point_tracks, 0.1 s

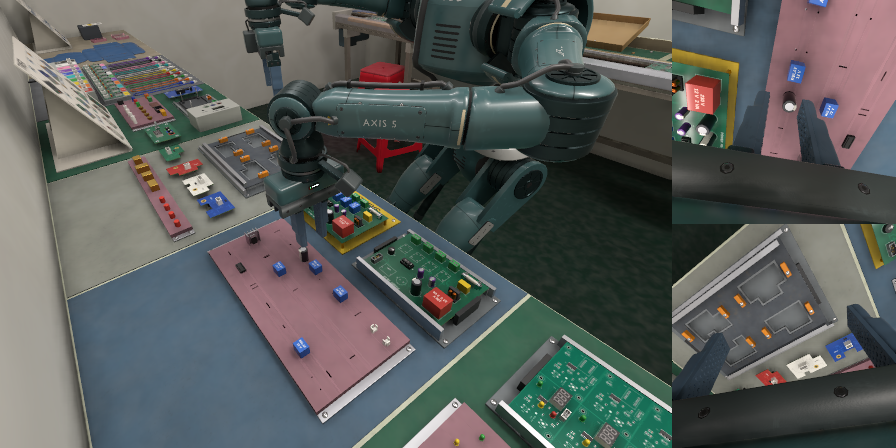R -135 -297 766, 4 77 63, 29 60 -75, 110. L -41 16 579, 4 77 64, -81 41 -43, 28. Base. Camera 454, -4 -77 -63
0: (264.2, 24.7, 0.690)
1: (268.9, 78.3, 0.815)
2: (278.3, 96.6, 0.717)
10: (303.1, 169.8, 0.502)
11: (298.1, 238.8, 0.569)
12: (322.3, 226.7, 0.589)
base: (0.000, 0.000, 0.000)

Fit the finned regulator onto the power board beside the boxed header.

0: (264.2, 24.7, 0.691)
1: (269.0, 78.3, 0.815)
2: (278.4, 96.6, 0.718)
10: (274.8, 163.4, 0.522)
11: (272.9, 230.8, 0.588)
12: (297.1, 219.6, 0.609)
